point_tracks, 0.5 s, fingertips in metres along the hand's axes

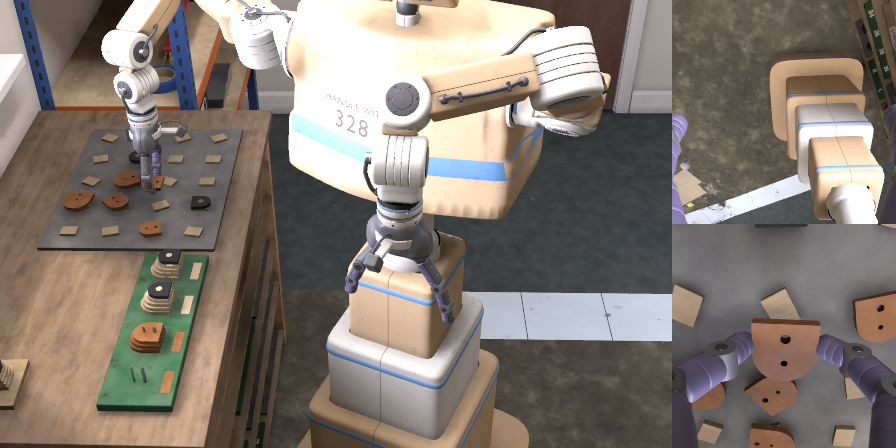R -384 -92 2002, 3 79 61, -5 62 -79, 38, tips 0 -27 146, 0 28 146. L 88 106 1328, 3 79 61, -89 -26 38, 126, tips 0 75 146, 0 -74 147. Base. Camera 2022, -3 -79 -61
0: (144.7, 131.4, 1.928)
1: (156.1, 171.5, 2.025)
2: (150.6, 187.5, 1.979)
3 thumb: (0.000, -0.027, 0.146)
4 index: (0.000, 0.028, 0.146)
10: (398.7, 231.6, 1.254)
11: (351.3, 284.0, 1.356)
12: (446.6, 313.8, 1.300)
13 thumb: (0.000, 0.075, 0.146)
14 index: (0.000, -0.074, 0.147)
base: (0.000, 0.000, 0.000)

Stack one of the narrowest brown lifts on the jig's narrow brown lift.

0: (126.0, 172.4, 1.813)
1: (138.3, 215.4, 1.904)
2: (133.6, 228.7, 1.869)
3 thumb: (0.000, -0.021, 0.144)
4 index: (0.000, 0.019, 0.145)
10: (398.5, 231.8, 1.254)
11: (351.2, 284.2, 1.355)
12: (446.4, 314.0, 1.300)
